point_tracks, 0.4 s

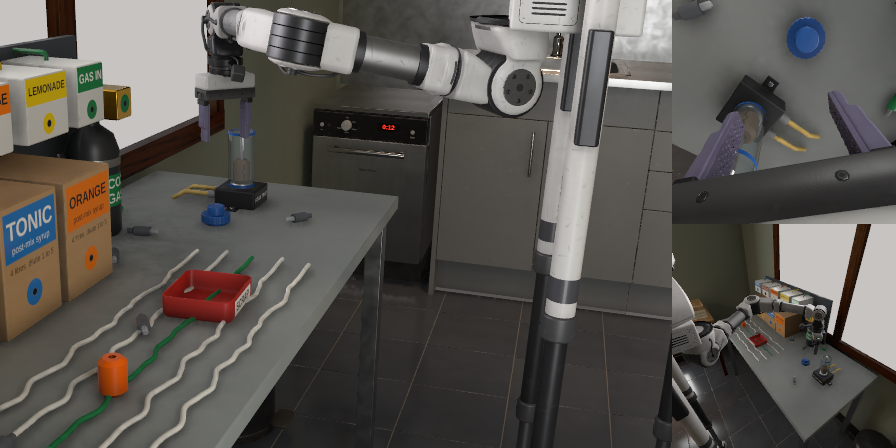R -222 -181 1785, -4 95 30, -80 15 -58, 78. Base. Camera 547, 4 -95 -30
0: (224.3, 72.6, 1.749)
1: (245.4, 130.6, 1.813)
2: (202.5, 135.0, 1.757)
base: (0.000, 0.000, 0.000)

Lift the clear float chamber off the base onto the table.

0: (229.9, 54.6, 1.767)
1: (253.3, 114.0, 1.818)
2: (205.6, 115.1, 1.787)
